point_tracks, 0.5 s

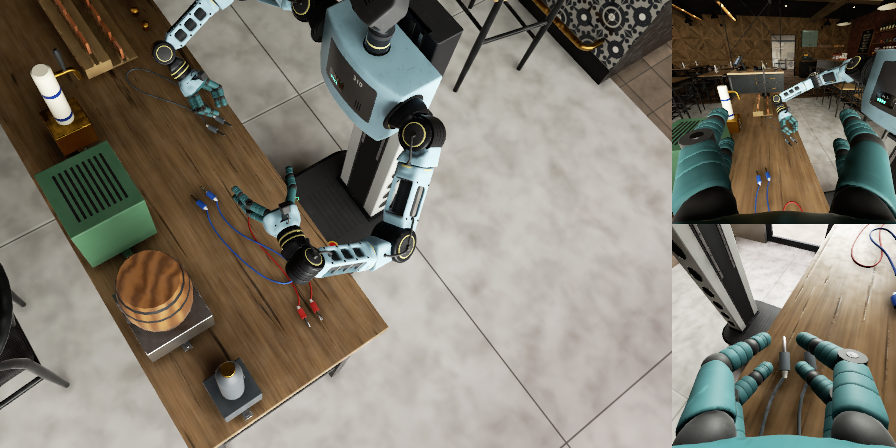R -367 -356 1877, 60 63 50, -49 78 -40, 25, tips 19 -21 131, 19 21 131, -19 21 131, -19 -21 131. L -167 -90 1416, -45 -81 37, 89 -36 29, 112, tips 19 66 131, 19 -66 131, -19 -66 131, -19 66 131. Base. Camera 1683, 12 -39 -91
0: (187.0, 77.5, 1.818)
1: (219.4, 101.5, 1.886)
2: (211.0, 112.0, 1.868)
3: (0.019, -0.021, 0.131)
4: (0.019, 0.021, 0.131)
5: (-0.019, 0.021, 0.131)
6: (-0.019, -0.021, 0.131)
10: (284.6, 226.5, 1.372)
11: (288.5, 174.5, 1.435)
12: (236.1, 194.3, 1.398)
13: (0.019, 0.066, 0.131)
14: (0.019, -0.066, 0.131)
15: (-0.019, -0.066, 0.131)
16: (-0.019, 0.066, 0.131)
base: (0.000, 0.000, 0.000)

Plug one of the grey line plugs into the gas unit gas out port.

0: (188.7, 81.9, 1.828)
1: (221.2, 105.1, 1.897)
2: (212.9, 115.8, 1.879)
10: (284.6, 226.5, 1.372)
11: (288.5, 174.5, 1.435)
12: (236.1, 194.2, 1.397)
